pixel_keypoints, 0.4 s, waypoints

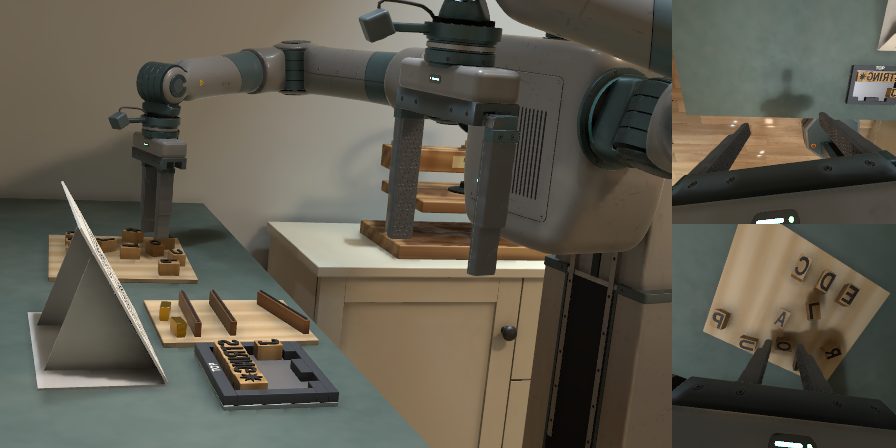R -323 9 1866, -9 98 20, -55 -21 80, 46. L 96 18 979, -9 98 20, -46 -22 86, 128. Base. Camera 467, 9 -98 -20

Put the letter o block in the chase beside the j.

R322422502326526503312515500 L615336500561500500647556500 B500500500
